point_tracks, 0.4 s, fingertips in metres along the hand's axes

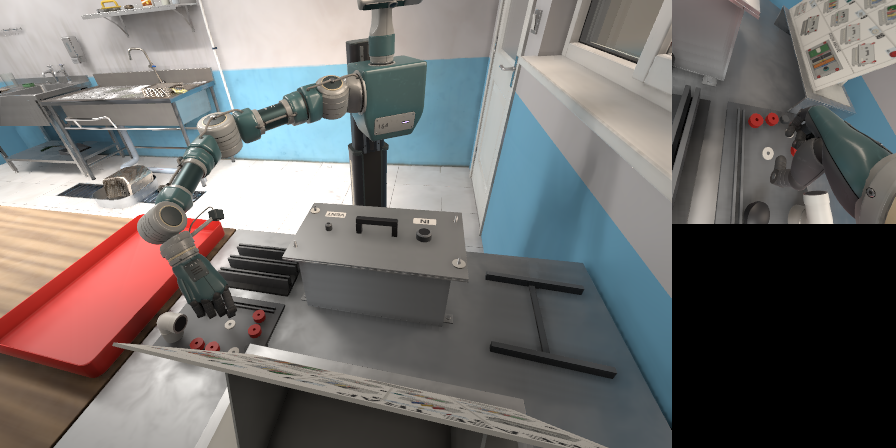R -246 187 680, 9 81 57, 71 35 -61, 20, tips 17 23 106, 17 71 108, 6 43 74, -10 40 66, -21 39 60. Base. Camera 587, -9 -81 -58
0: (204.7, 268.3, 0.611)
1: (218.3, 303.8, 0.692)
2: (227.3, 313.2, 0.668)
3 thumb: (0.017, 0.023, 0.106)
4 index: (0.017, 0.071, 0.108)
5 middle: (0.006, 0.043, 0.074)
6 ring: (-0.010, 0.040, 0.066)
7 little: (-0.021, 0.039, 0.060)
base: (0.000, 0.000, 0.000)

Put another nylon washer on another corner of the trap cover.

0: (210.3, 283.1, 0.634)
1: (222.6, 316.0, 0.714)
2: (231.2, 325.8, 0.689)
3 thumb: (0.017, 0.022, 0.107)
7 little: (-0.021, 0.039, 0.059)
